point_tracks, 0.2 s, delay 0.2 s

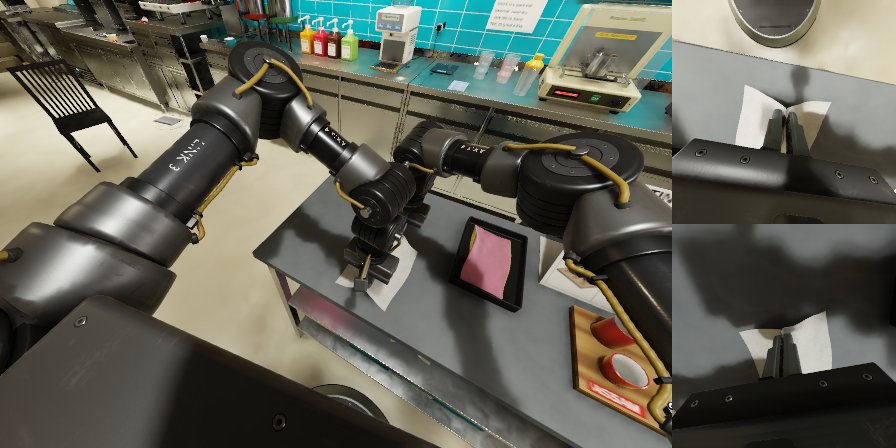R 182 23 688, 0 66 75, 83 42 -37, 2. L 75 142 584, 0 66 75, -83 -42 37, 8. Base. Head 20 49. Camera 594, 0 -66 -75
0: (406.5, 201.2, 0.597)
1: (393.6, 229.4, 0.692)
2: (400.5, 232.7, 0.684)
10: (370.8, 252.3, 0.495)
11: (360.4, 277.1, 0.589)
12: (370.3, 282.8, 0.579)
base: (0.000, 0.000, 0.000)
head: (0.349, 0.851)

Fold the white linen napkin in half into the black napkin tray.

0: (410.0, 190.2, 0.570)
1: (396.5, 220.9, 0.665)
2: (403.5, 224.1, 0.657)
10: (373.8, 242.4, 0.467)
11: (363.0, 270.0, 0.562)
12: (372.4, 275.3, 0.553)
